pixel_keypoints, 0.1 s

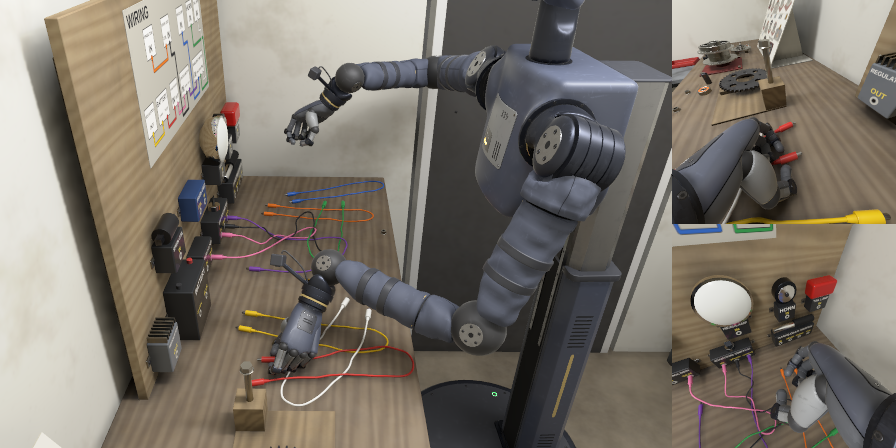R -101 -201 1415, -26 97 2, -72 -21 67, 10, tips 18 29 107, 18 65 108, 6 43 75, -10 40 66, -21 39 60. L -129 276 1073, -53 73 43, 0 -51 86, 10, tips 17 -29 107, 18 -65 108, 6 -43 74, -10 -40 66, -22 -39 60. Base. Camera 781, 1 -86 -51

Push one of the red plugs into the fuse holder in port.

R473318500466386498456383502t500500500i500500500m500500499r500500500l500500500 L465650502435699504434718500t500500500m500500500r500500500l500500500 B500500500
